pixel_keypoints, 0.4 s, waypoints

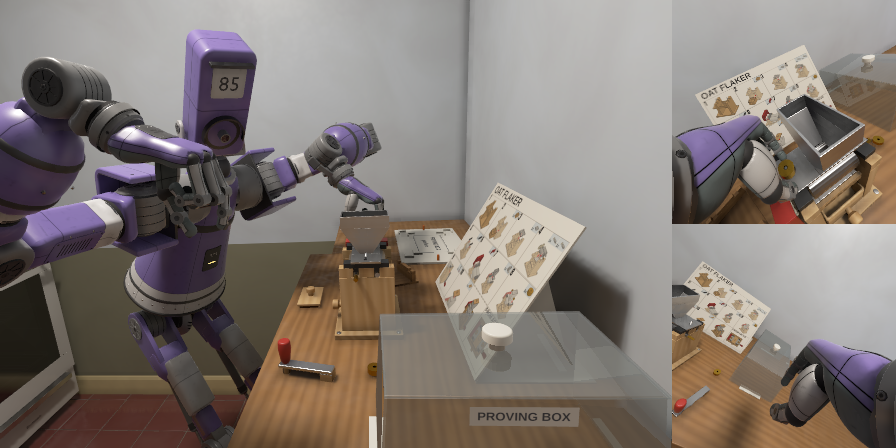R -167 -1 517, 26 94 21, 95 -21 -21, 17, tips 15 24 124, 15 69 125, 7 43 74, -10 40 66. L 67 26 917, 0 100 2, -97 0 25, 21, tips 14 -22 124, 15 -72 126, 7 -43 72, -10 -41 63. Base. Camera 437, -6 -97 -25

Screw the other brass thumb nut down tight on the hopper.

R337358500358501499380492501t500500500i500499500m500499499r500500500 L529404493522482493536483494t500500500i500501500m500499503r500501503 B500500500
